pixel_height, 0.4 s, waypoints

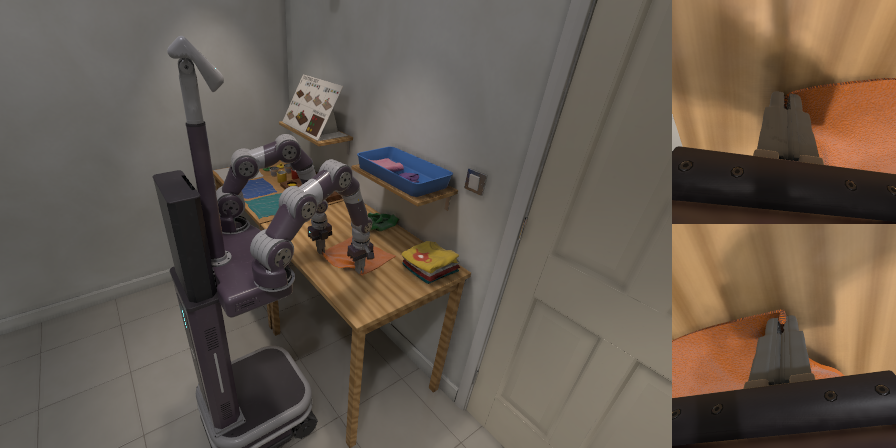R 116 924 1226, 2 100 5, -85 4 -53, 4. L -47 921 1355, 5 100 -2, 87 -3 50, 4. Base. Camera 951, 1 50 86, 100 -2 0

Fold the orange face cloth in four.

R347271030499498503496 L313248032498497502497 B500500500
